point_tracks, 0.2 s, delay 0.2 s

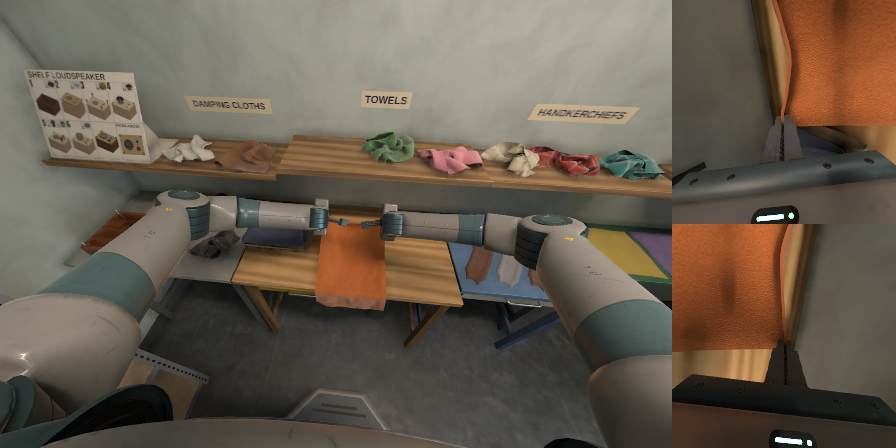R 196 -13 935, 7 -5 100, 7 -100 -6, 3. L -44 -32 950, 6 -5 100, -7 100 5, 3. Base. Camera 1606, 0 -67 -74
0: (386.5, 221.0, 0.815)
1: (381.7, 222.5, 0.936)
2: (382.1, 217.1, 0.934)
10: (321.0, 216.1, 0.830)
11: (324.4, 218.2, 0.950)
12: (324.8, 212.9, 0.949)
base: (0.000, 0.000, 0.000)

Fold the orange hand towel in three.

0: (385.8, 214.9, 0.839)
1: (381.2, 216.4, 0.959)
2: (381.6, 211.7, 0.958)
10: (322.0, 210.4, 0.854)
11: (325.4, 212.5, 0.974)
12: (325.7, 207.9, 0.972)
